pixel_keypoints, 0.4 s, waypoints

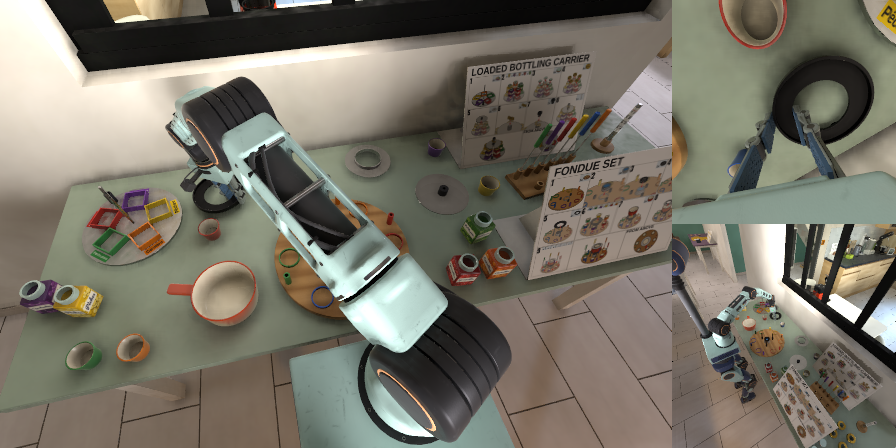R -303 -84 931, 6 42 90, -95 -26 19, 32. Base. Camera 750, 0 -56 -83

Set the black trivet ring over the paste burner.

R384406450403445460396442452 B500500500
